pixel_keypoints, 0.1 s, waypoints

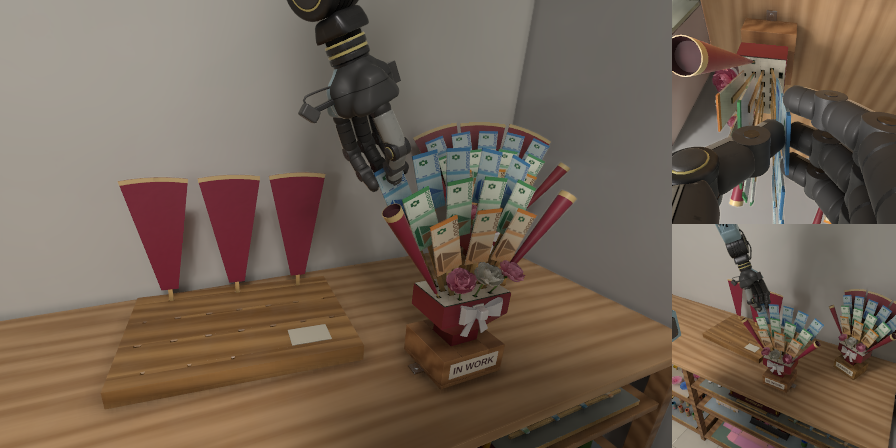R 86 -87 593, 37 83 42, -40 -27 88, 0, tips 0 -10 175, 30 8 178, 0 10 178, -30 8 177. Base. Camera 490, 3 -94 -33

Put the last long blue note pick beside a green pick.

R527312501555420500548418500t500498500i500501500m500501500r500501500 B500500500
